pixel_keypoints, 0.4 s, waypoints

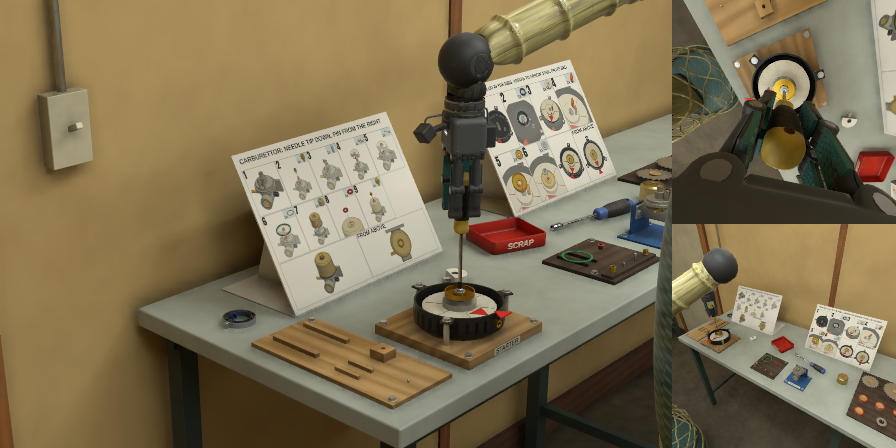R 202 -35 1804, 1 94 35, -14 -35 93, 30. Camera 809, -1 -94 -34

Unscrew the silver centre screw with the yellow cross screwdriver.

R625353500622463508623458492
